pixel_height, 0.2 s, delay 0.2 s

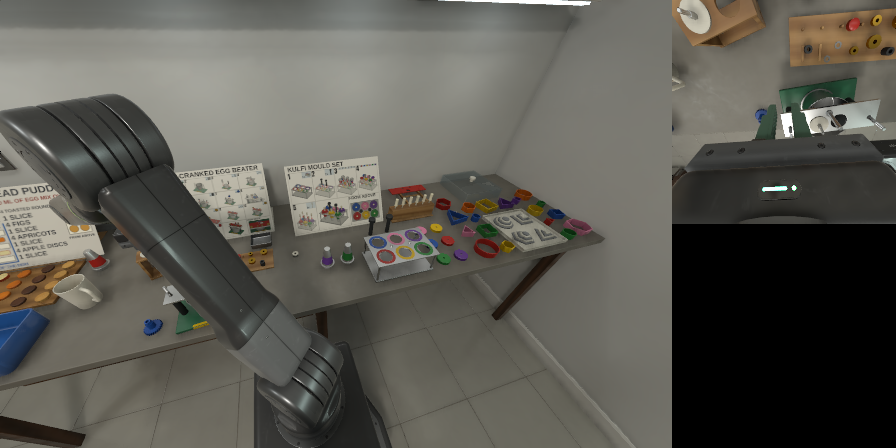R -507 500 441, 0 100 0, 96 0 27, 20. Base. Camera 685, 0 65 76, 100 0 0

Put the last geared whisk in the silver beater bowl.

R144243185500500501500 B500500500
